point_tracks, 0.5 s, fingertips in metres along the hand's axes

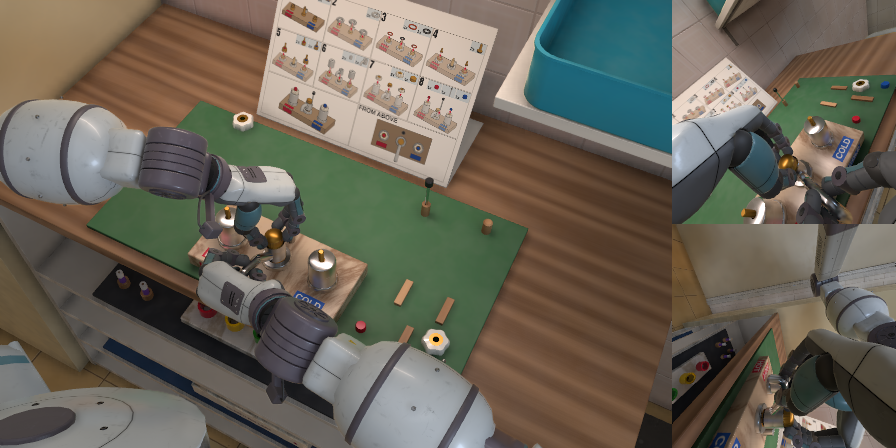R -141 76 1110, 11 -21 97, -94 -35 3, 7, tips 22 43 153, 30 73 155, 6 68 151. L -102 13 1154, 2 58 81, -85 44 -29, 19, tips 25 -35 152, 35 -77 154, 9 -73 154. Base. Camera 1043, -1 -60 -80
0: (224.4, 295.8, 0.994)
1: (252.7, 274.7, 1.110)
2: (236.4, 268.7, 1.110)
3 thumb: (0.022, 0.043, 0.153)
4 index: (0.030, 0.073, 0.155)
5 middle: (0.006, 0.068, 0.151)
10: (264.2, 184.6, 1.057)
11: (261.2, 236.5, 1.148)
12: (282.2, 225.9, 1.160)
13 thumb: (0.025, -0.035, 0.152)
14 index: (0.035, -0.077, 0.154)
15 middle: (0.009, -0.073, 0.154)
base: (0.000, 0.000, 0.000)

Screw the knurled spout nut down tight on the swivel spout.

0: (248.4, 301.6, 0.986)
1: (259.6, 277.6, 1.104)
2: (246.7, 275.4, 1.102)
3 thumb: (0.023, 0.062, 0.146)
4 index: (0.029, 0.058, 0.149)
5 middle: (0.007, 0.061, 0.148)
10: (265.2, 184.9, 1.055)
11: (265.7, 235.1, 1.148)
12: (278.8, 228.8, 1.155)
13 thumb: (0.019, -0.066, 0.141)
14 index: (0.032, -0.060, 0.149)
15 middle: (0.008, -0.058, 0.146)
